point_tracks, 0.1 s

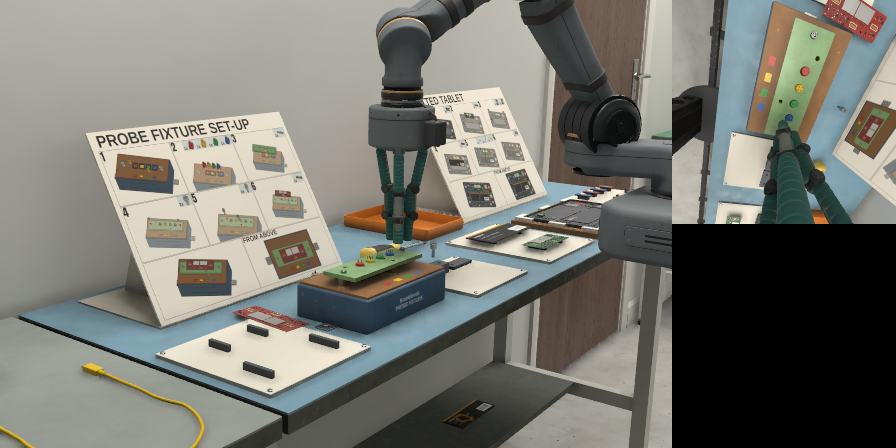R 98 15 1369, -1 97 23, -93 8 -35, 14. Base. Camera 429, 1 -97 -23
0: (399.7, 156.3, 1.341)
1: (407.6, 231.7, 1.375)
2: (388.1, 233.4, 1.363)
base: (0.000, 0.000, 0.000)

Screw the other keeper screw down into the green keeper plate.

0: (403.2, 157.5, 1.350)
1: (408.8, 231.7, 1.388)
2: (393.4, 234.9, 1.367)
